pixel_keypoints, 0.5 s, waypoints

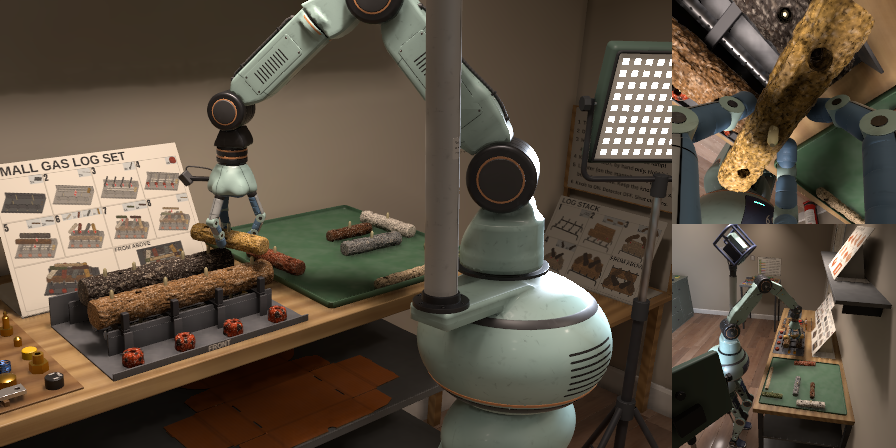R -203 25 1572, -3 96 29, 53 -24 82, 41, tips 0 -33 146, 21 15 145, -22 16 145. Base. Camera 636, 3 -95 -30

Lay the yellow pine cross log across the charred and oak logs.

R397445505389537508404529500t500510497i496494498m503494499 B500500500
